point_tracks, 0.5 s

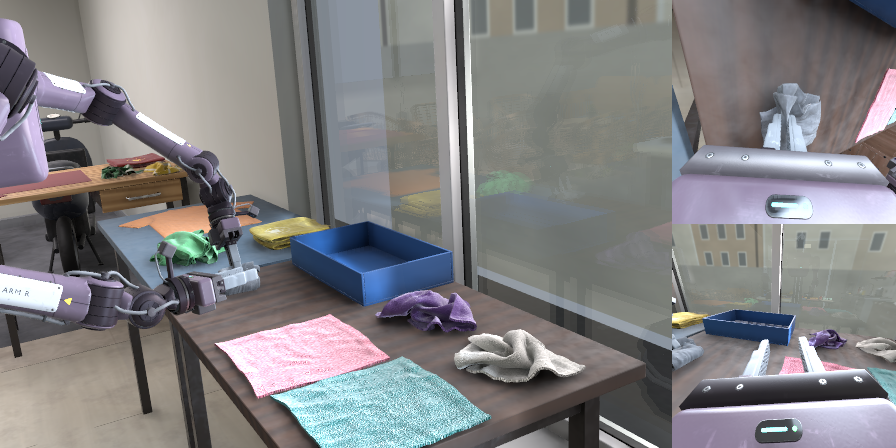R -176 96 1291, 77 -22 59, 61 1 -79, 42. L -246 115 1682, 30 93 -22, 35 -32 -88, 8. Base. Camera 544, -8 -97 -25
0: (186.1, 291.0, 1.220)
1: (234.9, 272.3, 1.316)
2: (251.0, 274.4, 1.267)
10: (223.7, 224.3, 1.709)
11: (237.5, 267.6, 1.670)
12: (235.0, 270.5, 1.695)
base: (0.000, 0.000, 0.000)

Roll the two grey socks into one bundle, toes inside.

0: (186.0, 291.0, 1.220)
1: (234.8, 272.3, 1.316)
2: (251.0, 274.4, 1.267)
10: (224.0, 211.1, 1.679)
11: (237.6, 256.6, 1.654)
12: (234.8, 258.4, 1.675)
